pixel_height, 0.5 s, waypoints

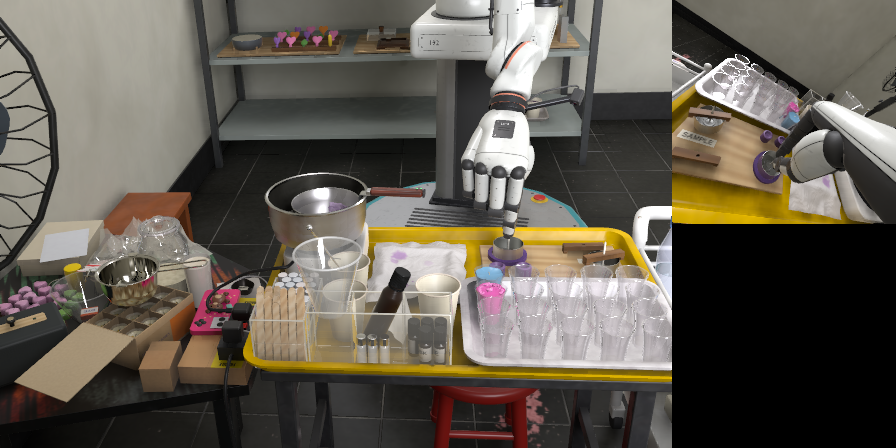R 268 582 1141, -2 100 -8, -34 -9 -94, 0, tips 22 55 177, 24 75 179, 9 62 98, -14 58 87, -31 57 79. Base. Camera 661, -2 44 90, 100 5 0

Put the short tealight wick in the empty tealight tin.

R507226074500500500500t500502500i500498500m500500500r500500500l500500500 B500500500
